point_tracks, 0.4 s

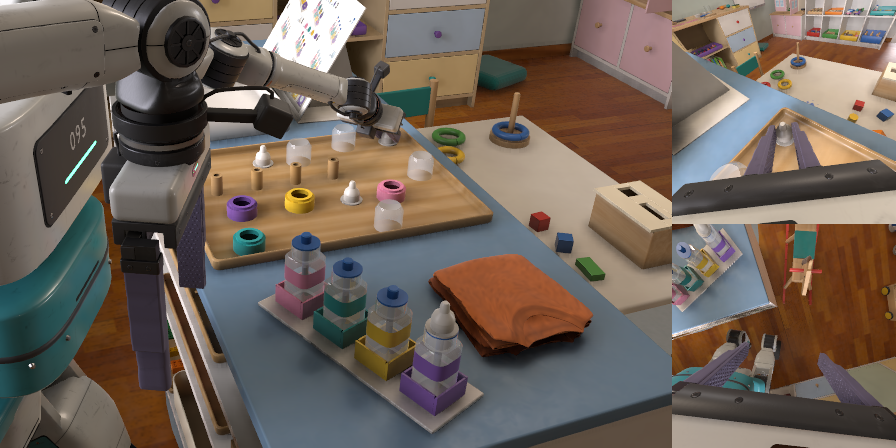R -140 84 690, -5 85 52, -6 52 -85, 128. L 115 -199 1749, 31 17 94, 90 26 -34, 29. Base. Camera 760, 5 -85 -52
0: (165.7, 200.2, 0.628)
1: (192.2, 271.3, 0.753)
2: (152.4, 377.7, 0.627)
10: (372.7, 117.1, 1.636)
11: (397.2, 135.5, 1.741)
12: (376.8, 130.6, 1.757)
base: (0.000, 0.000, 0.000)

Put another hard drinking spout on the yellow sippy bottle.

10: (374.5, 83.4, 1.592)
11: (394.2, 103.1, 1.700)
12: (385.7, 101.1, 1.707)
